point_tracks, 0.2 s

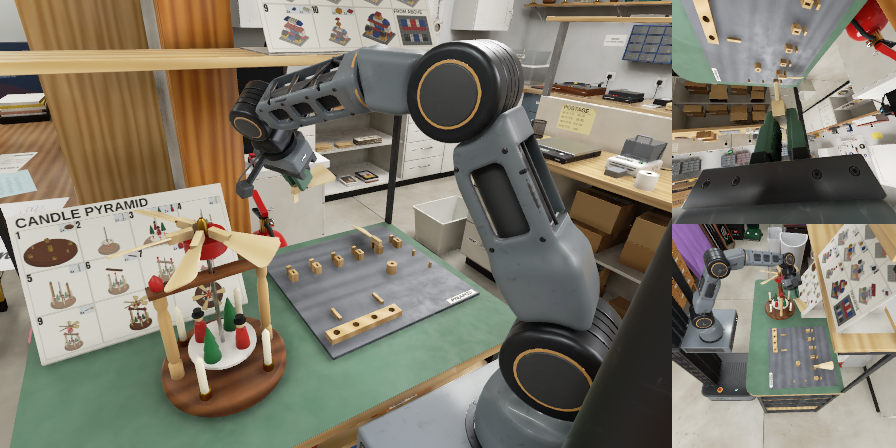R -71 -90 773, 29 48 83, -83 -30 47, 11. Base. Camera 622, 2 -88 -47
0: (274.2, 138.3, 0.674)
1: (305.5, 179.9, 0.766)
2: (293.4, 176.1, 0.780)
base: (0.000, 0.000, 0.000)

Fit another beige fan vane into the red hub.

0: (242.5, 135.5, 0.627)
1: (282.3, 181.0, 0.714)
2: (275.5, 177.9, 0.726)
